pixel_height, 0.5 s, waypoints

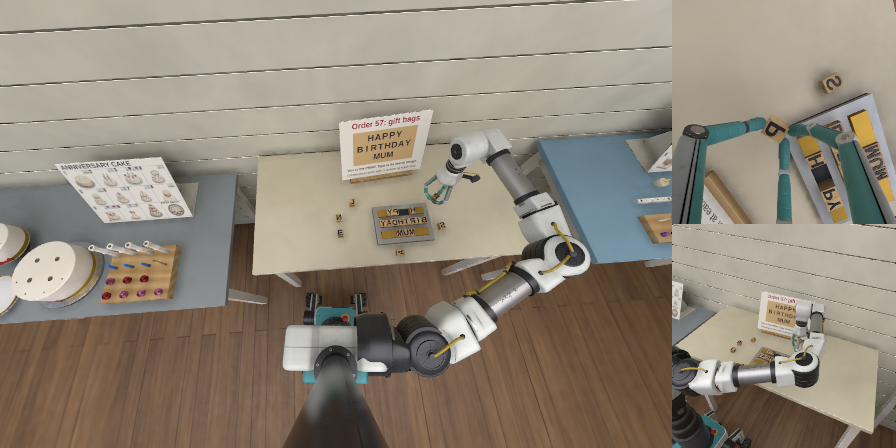R 392 850 439, 4 100 -5, -75 0 -67, 24, tips 0 -33 200, 10 6 201, -9 6 200. Base. Camera 921, -1 93 36, 100 1 0

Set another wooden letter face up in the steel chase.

R406209062496403509485t500506499i498496499m503495498 B500500500
